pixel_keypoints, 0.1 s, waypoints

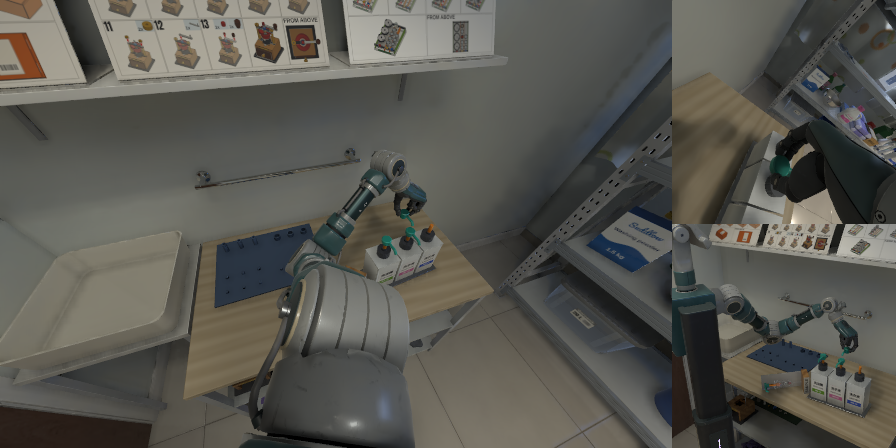R 229 -42 747, -1 72 70, 96 -19 21, 24, tips 15 26 124, 24 65 125, 6 66 125, -10 43 56, -22 42 51. Base. Head -84 45. Camera 775, 0 -70 -71

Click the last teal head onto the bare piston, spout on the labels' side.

R610440486593486490601484487t501521494i498489497m500490496r500500500l501499500 B500500500 E501500
